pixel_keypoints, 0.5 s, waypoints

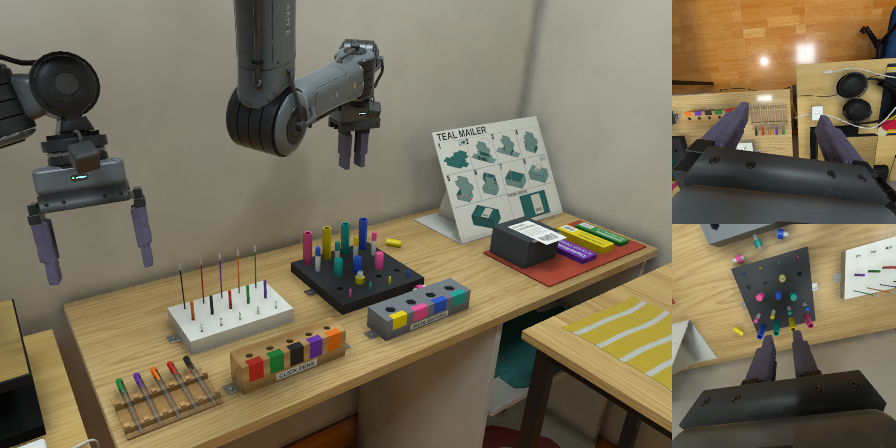R 33 -131 1155, -5 90 44, -86 18 -47, 26. L -282 48 664, 12 97 21, -94 18 -29, 94. Base. Camera 624, 2 -91 -40

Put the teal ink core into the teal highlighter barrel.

R518320500524403500506407500 L245410500 B499500523
